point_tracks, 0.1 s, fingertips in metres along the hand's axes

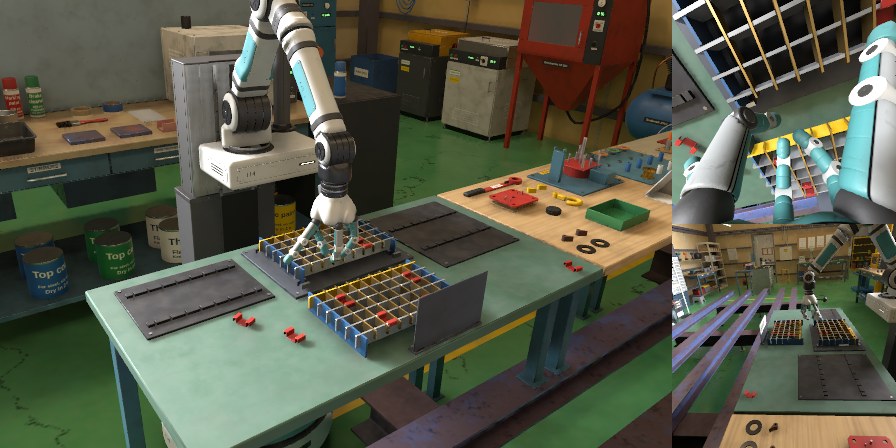R -9 66 1337, -3 90 44, 78 29 -55, 23, tips 0 -19 147, 112 -36 130, 11 16 147, -12 15 147, -112 -36 130. Base. Camera 703, 3 -91 -41
0: (332.8, 204.1, 1.284)
1: (324.2, 248.4, 1.348)
2: (338.6, 254.4, 1.325)
3 thumb: (0.000, -0.019, 0.147)
4 index: (0.112, -0.036, 0.130)
5 middle: (0.011, 0.016, 0.147)
6 ring: (-0.012, 0.015, 0.147)
7 little: (-0.112, -0.036, 0.130)
base: (0.000, 0.000, 0.000)

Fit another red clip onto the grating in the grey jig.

0: (322.8, 212.3, 1.242)
1: (313.8, 258.2, 1.304)
2: (329.4, 264.1, 1.282)
3 thumb: (0.000, -0.020, 0.147)
4 index: (0.113, -0.036, 0.130)
5 middle: (0.011, 0.015, 0.147)
7 little: (-0.113, -0.037, 0.129)
